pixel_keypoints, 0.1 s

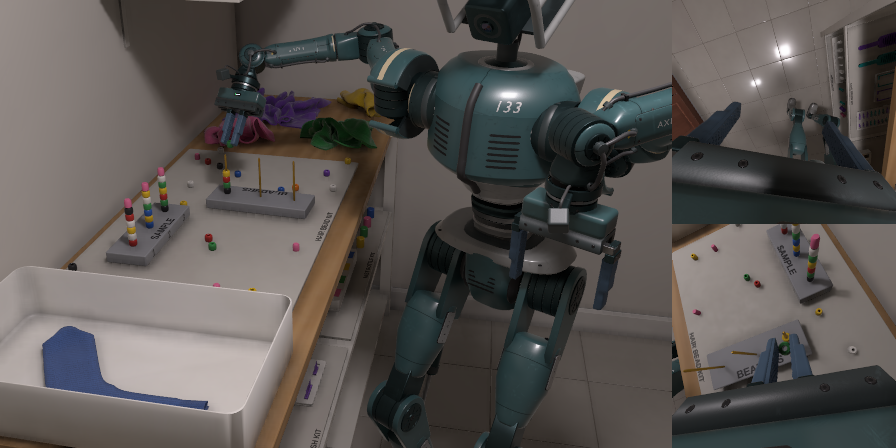R -254 -202 1787, -25 96 -13, -92 -19 34, 16. L 298 81 1004, -1 89 46, -77 -30 57, 110. Base. Camera 805, 1 -89 -46

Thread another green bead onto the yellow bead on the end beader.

R406305497398376498388374496 L732468500 B500500500
